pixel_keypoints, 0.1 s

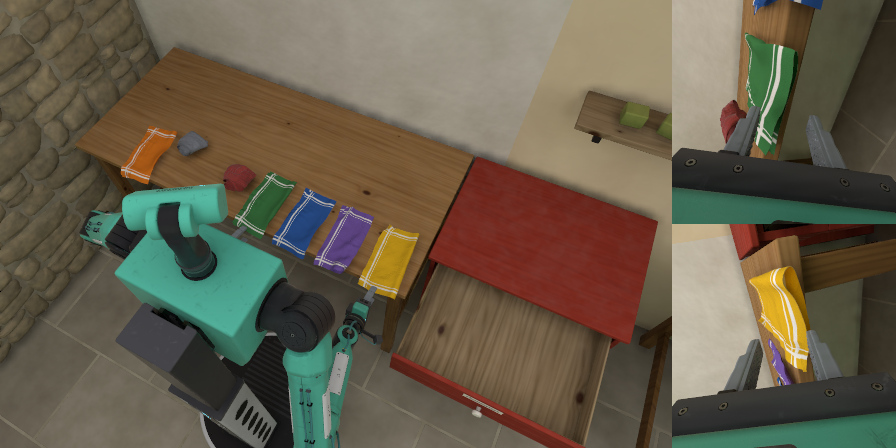R 121 243 1672, 45 -56 69, -11 73 67, 49. L -350 41 1851, 45 -58 68, -9 73 68, 52. Base. Camera 2385, -4 -52 -85

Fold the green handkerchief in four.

R520641500 L390539503409522505409497501 B500500500
